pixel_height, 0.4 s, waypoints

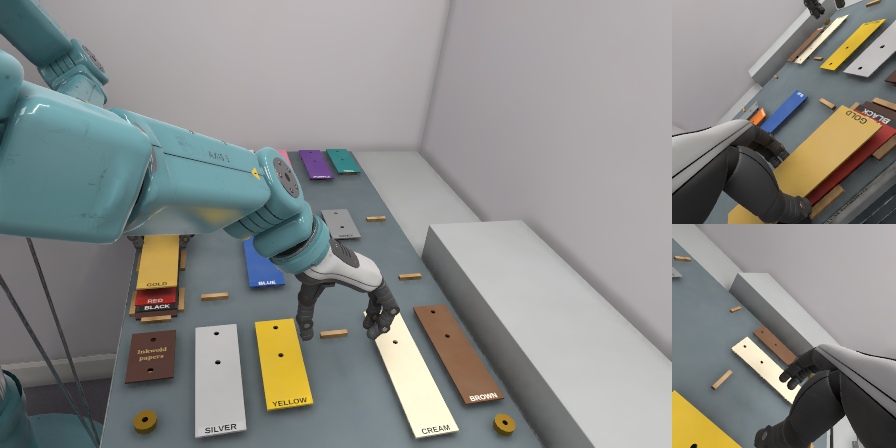R 45 408 424, 0 100 0, 97 0 24, 64, tips 15 7 125, 21 87 126, 4 87 125. L -245 464 654, 0 100 2, -97 1 -24, 52, tips 16 -14 125, 21 -81 126, 4 -81 126. Base. Camera 512, 5 52 85, 99 -10 0

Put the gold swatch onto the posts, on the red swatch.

R339326104500500500501t500500500i500500500m500499500 L160241045500500500486t500495500i500504500m500502500 B500500500
